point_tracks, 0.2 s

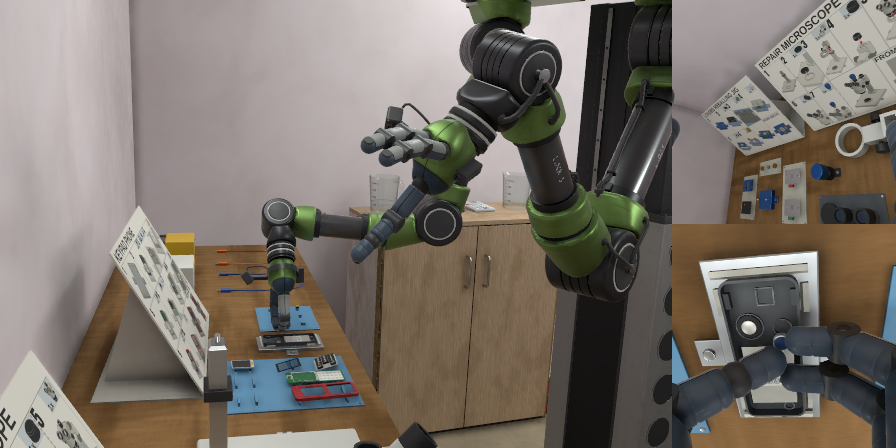R -115 224 1454, -1 99 14, -19 -14 97, 0, tips 0 -7 130, 12 9 132, -12 5 130. L 37 -21 698, -70 47 -53, -10 67 73, 126, tips 0 75 145, 12 -74 147, -12 -74 147. Base. Camera 557, 3 -98 -21
0: (281.0, 273.2, 1.437)
1: (281.4, 330.1, 1.444)
2: (280.3, 327.4, 1.464)
3: (0.000, -0.007, 0.130)
4: (0.012, 0.009, 0.132)
5: (-0.012, 0.005, 0.130)
10: (444.3, 152.8, 0.762)
11: (362.2, 249.0, 0.751)
12: (382.3, 148.3, 0.644)
13: (0.000, 0.075, 0.145)
14: (0.012, -0.074, 0.147)
15: (-0.012, -0.074, 0.147)
base: (0.000, 0.000, 0.000)

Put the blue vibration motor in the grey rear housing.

0: (280.8, 276.3, 1.437)
1: (281.2, 333.3, 1.444)
2: (280.2, 330.4, 1.464)
3: (0.000, -0.004, 0.128)
4: (0.012, 0.004, 0.129)
5: (-0.012, 0.004, 0.130)
10: (444.2, 153.1, 0.762)
11: (362.0, 249.2, 0.751)
12: (382.1, 148.6, 0.644)
